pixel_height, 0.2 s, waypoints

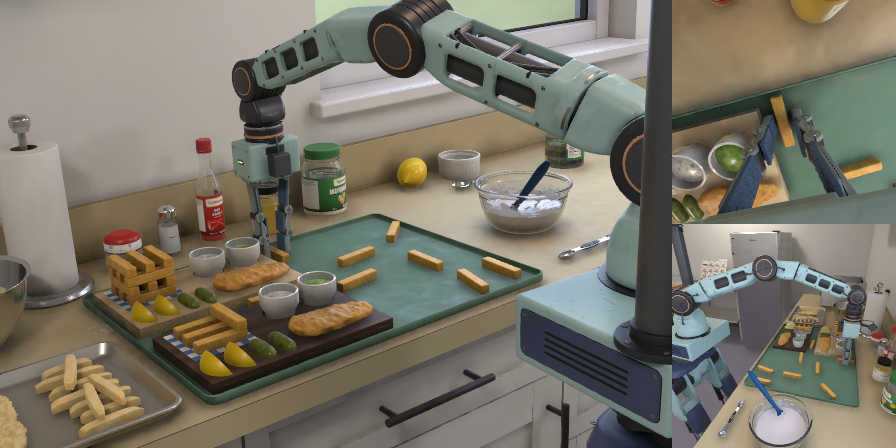R -135 513 1447, 0 100 0, 81 0 59, 26. Base. Camera 541, -2 32 95, 100 6 0

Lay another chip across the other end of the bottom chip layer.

R273243028500500500488
